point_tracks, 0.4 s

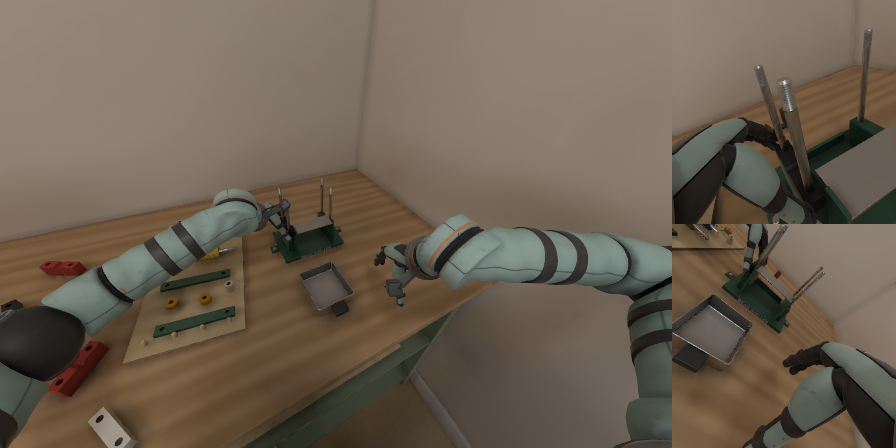R 108 112 459, -4 78 63, -24 -62 75, 81, tips 13 -10 103, 20 89 104, 6 90 105. L -142 7 616, 42 53 74, 42 61 -68, 81, tips 13 11 103, 21 -89 104, 5 -90 105. Base. Camera 475, 4 -78 -63
0: (401.6, 234.3, 0.383)
1: (399.6, 300.2, 0.421)
2: (378.6, 260.2, 0.496)
3: (0.013, -0.010, 0.103)
4: (0.020, 0.089, 0.104)
5: (0.006, 0.090, 0.105)
10: (252.2, 198.7, 0.528)
11: (287.9, 237.5, 0.582)
12: (278.1, 214.8, 0.650)
13: (0.013, 0.011, 0.103)
14: (0.021, -0.089, 0.104)
15: (0.005, -0.090, 0.105)
base: (0.000, 0.000, 0.000)

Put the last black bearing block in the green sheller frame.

0: (389.4, 198.3, 0.383)
1: (390.8, 267.0, 0.422)
2: (367.1, 232.7, 0.495)
10: (240.6, 178.4, 0.487)
11: (280.1, 222.1, 0.542)
12: (270.5, 199.6, 0.610)
15: (0.006, -0.090, 0.105)
